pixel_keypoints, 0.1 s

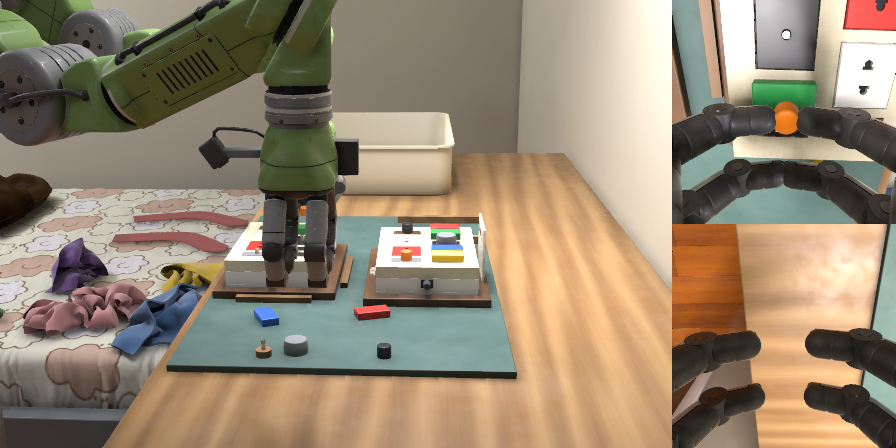R -31 54 858, 1 96 27, 8 -27 96, 24, tips 18 -20 130, 18 20 130, -18 20 131, -18 -20 131. L -43 -17 1357, 3 96 27, -100 0 10, 9, tips 18 13 130, 18 -12 130, -18 -5 129, -18 6 129. Base. Camera 430, -2 -96 -27

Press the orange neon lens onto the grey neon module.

R462396500462597498469572503t500500500i500500500m500500500r500500500 L444372464440496464454496464t500492495i500512493m500510493r500489494 B500500500
